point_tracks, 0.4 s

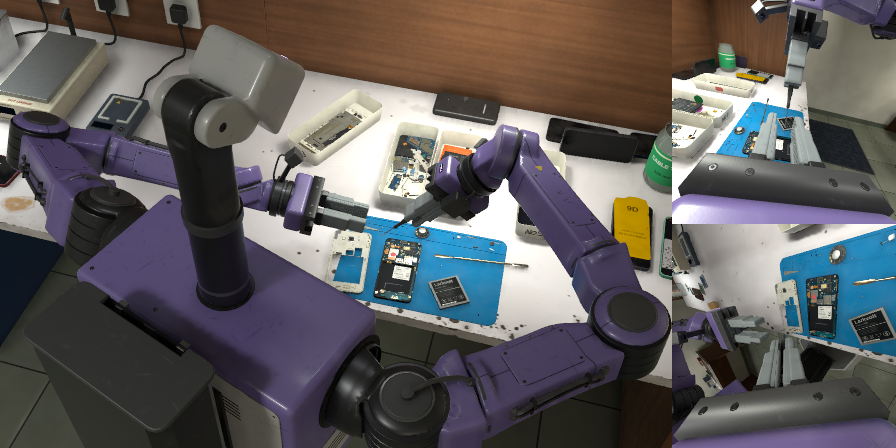R 132 -15 1345, -63 43 65, 75 53 39, 7. L 40 -11 1385, 97 25 2, -18 74 -65, 22. Base. Camera 1165, 0 -66 -75
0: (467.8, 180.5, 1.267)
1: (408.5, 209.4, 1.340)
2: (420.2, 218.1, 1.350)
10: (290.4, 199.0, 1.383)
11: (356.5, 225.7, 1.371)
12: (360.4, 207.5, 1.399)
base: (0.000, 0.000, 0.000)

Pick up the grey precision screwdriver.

0: (450.2, 159.5, 1.286)
1: (402.7, 196.6, 1.368)
2: (412.5, 202.0, 1.373)
10: (294.5, 200.6, 1.385)
11: (362.5, 219.1, 1.384)
12: (363.2, 211.9, 1.400)
